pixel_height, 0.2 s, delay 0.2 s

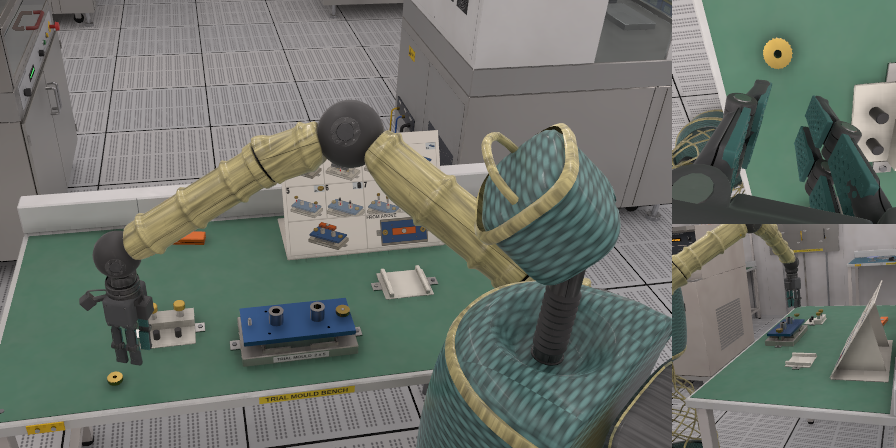R -375 1037 1077, 1 100 -1, 20 1 98, 34. Base. Camera 1122, 2 56 83, 100 -3 0

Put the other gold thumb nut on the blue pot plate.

R112366047500465501500 B500500500
